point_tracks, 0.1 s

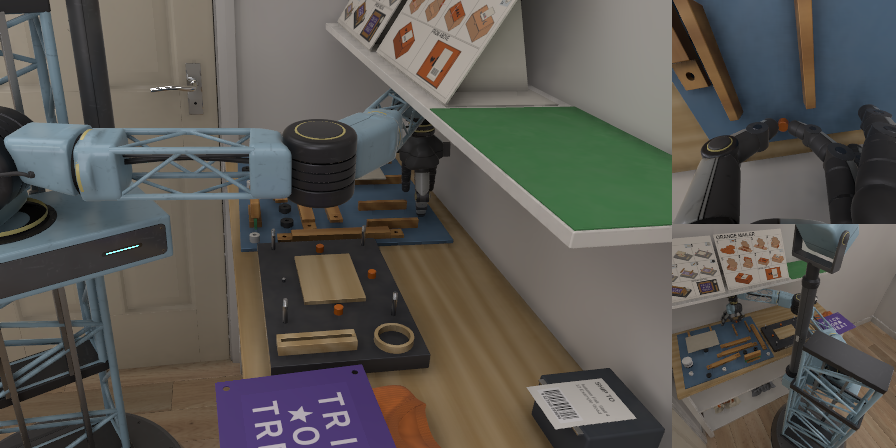R 202 -49 1416, 5 89 46, 6 -46 89, 11, tips 0 -20 176, 30 104 172, 0 15 178, -30 104 172. Base. Camera 621, 4 -89 -45
0: (420.3, 155.5, 1.361)
1: (419.9, 205.4, 1.402)
2: (419.1, 199.8, 1.429)
3: (0.000, -0.020, 0.176)
4: (0.030, 0.104, 0.172)
5: (0.000, 0.015, 0.178)
6: (-0.030, 0.104, 0.172)
base: (0.000, 0.000, 0.000)

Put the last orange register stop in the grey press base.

0: (411.8, 154.4, 1.354)
1: (420.0, 201.9, 1.403)
2: (419.5, 198.0, 1.420)
3: (0.000, -0.015, 0.174)
5: (0.000, 0.008, 0.175)
6: (-0.030, 0.103, 0.172)
